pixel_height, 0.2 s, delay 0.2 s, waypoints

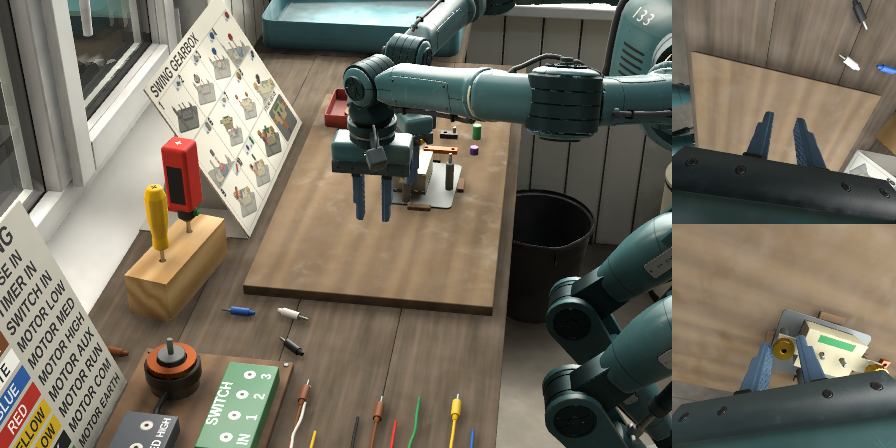R 97 893 1572, 0 100 0, -31 0 95, 31. L 35 831 1346, 1 100 0, -98 1 19, 27. Base. Camera 973, -1 54 84, 100 2 0

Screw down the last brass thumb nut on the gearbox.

R406170080500442500500 L373210142500499499500
